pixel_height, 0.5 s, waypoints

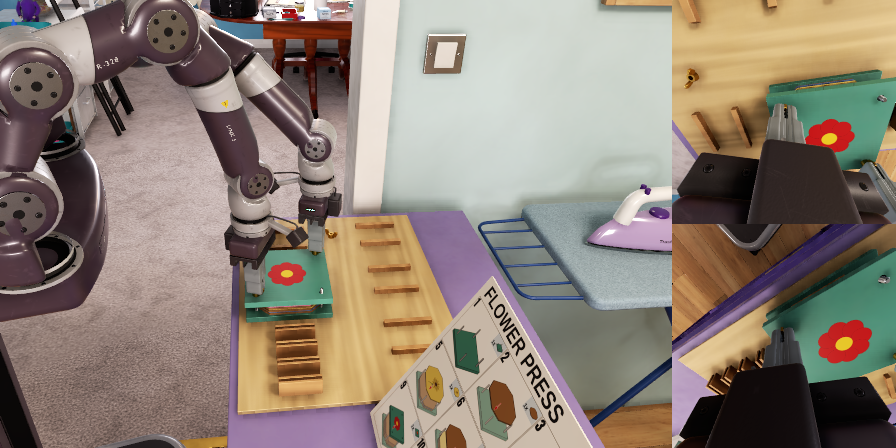R -120 659 817, 1 100 1, 24 -1 97, 2. L -15 658 951, 1 100 0, -21 0 -98, 2. Base. Camera 739, 2 54 84, 100 -4 0

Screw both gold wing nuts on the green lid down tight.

R255284079501637501498 L315243081501637500498 B500500500
